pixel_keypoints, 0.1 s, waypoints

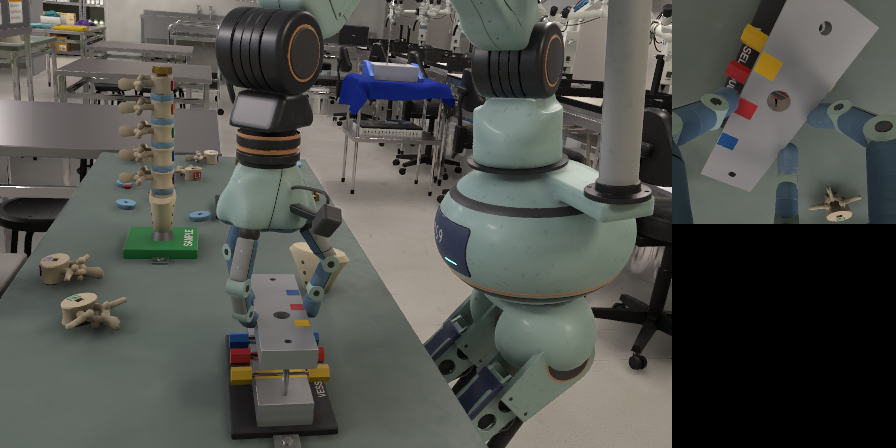R -72 83 662, -5 95 31, -98 1 -20, 49, tips 0 -46 147, 21 16 144, -21 16 144. Base. Camera 378, 8 -95 -31

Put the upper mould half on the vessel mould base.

R431451501454620498402622503t500530491i503482497m498483497 B500500500
